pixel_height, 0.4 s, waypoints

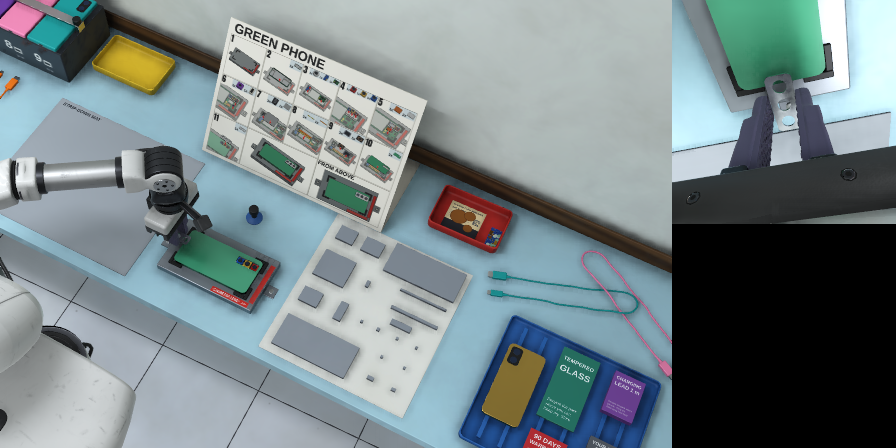R -246 1571 889, 0 100 0, -46 0 -89, 20. Base. Camera 1627, 3 86 50, 100 -4 0

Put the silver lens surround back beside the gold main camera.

R225248055500500500498 B500500500
